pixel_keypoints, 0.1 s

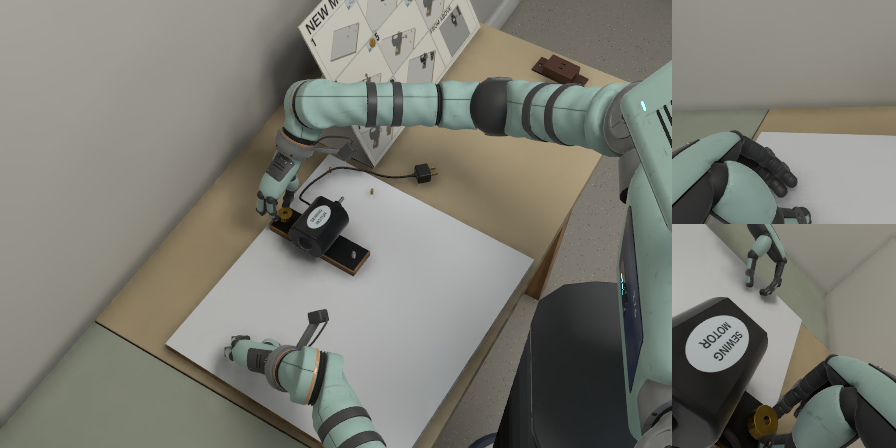R -95 -20 1592, -1 59 81, -69 58 -43, 9, tips 10 21 104, 14 48 106, 5 38 64. L -122 182 1470, 0 -6 100, 100 3 0, 20, tips 12 -23 104, 17 -55 105, 3 -56 105. Base. Camera 1336, 0 -58 -82

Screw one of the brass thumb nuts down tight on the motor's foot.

R439413501449472502434491499t503493500i498505499m500500500 L412705507437683506404682507t500500500i500500500m495480505 B500500500
